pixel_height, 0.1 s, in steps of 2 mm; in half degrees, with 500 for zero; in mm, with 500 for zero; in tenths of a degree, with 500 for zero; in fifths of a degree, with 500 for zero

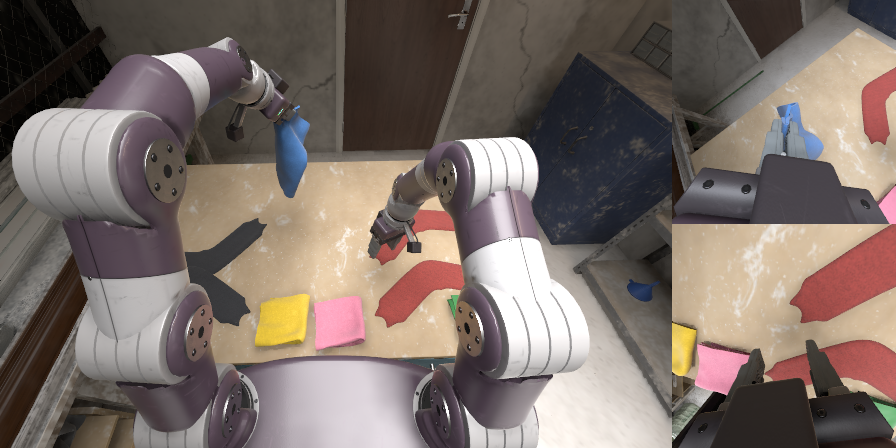R 126 658 430, -14 99 -1, 86 13 50, 55. L -112 354 598, 24 71 67, 70 35 -62, 8. Base. Head 0 52. Camera 1599, 0 79 62, 100 0 0

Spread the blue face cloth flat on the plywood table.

R381247471 L285110623500500500501 B500500500
